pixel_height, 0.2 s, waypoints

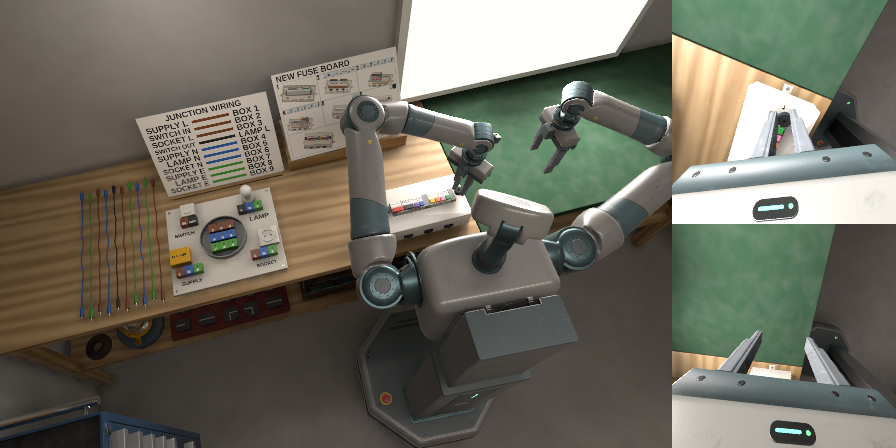R 598 1195 851, 0 100 0, 25 0 -97, 80. L 363 1293 806, -1 100 0, 70 0 -71, 22. Base. Camera 1408, -3 88 47, 100 3 0

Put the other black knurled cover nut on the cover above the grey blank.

L461186113500500500478 B500500500
